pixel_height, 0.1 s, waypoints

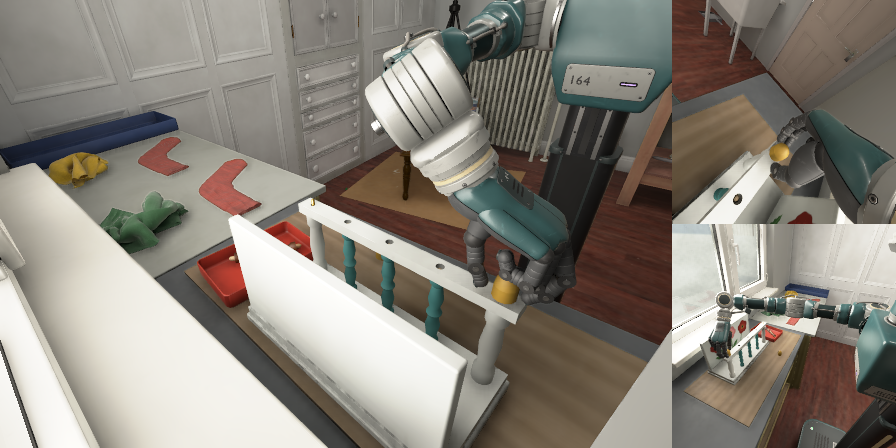R 171 276 290, 1 100 0, 90 -1 -43, 33, tips 15 23 124, 23 71 126, 6 71 125, -10 40 66, -21 39 60. Base. Camera 484, -3 55 84, 100 5 0

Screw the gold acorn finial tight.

R505281209499469501499t500500500i500500500m500499500r500500499l500500500 B500499500
